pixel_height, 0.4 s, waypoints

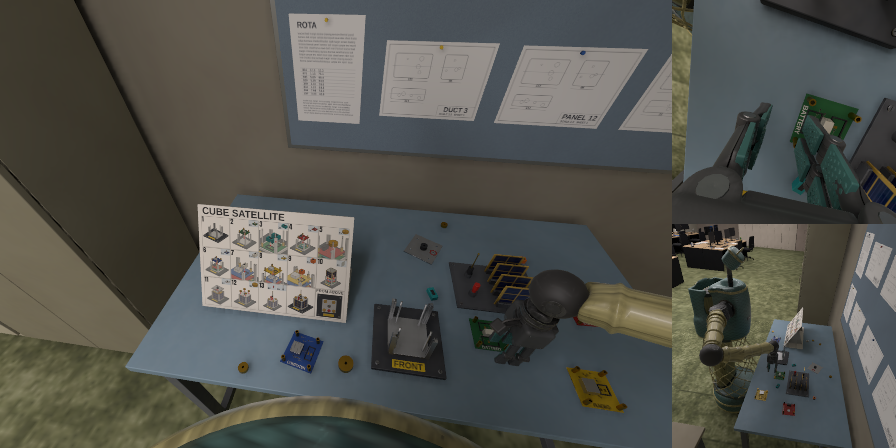R 403 676 291, 0 100 0, 15 0 99, 40. Base. Camera 744, 0 68 73, 100 0 0

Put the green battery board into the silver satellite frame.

R499331066500499500500 B500500500
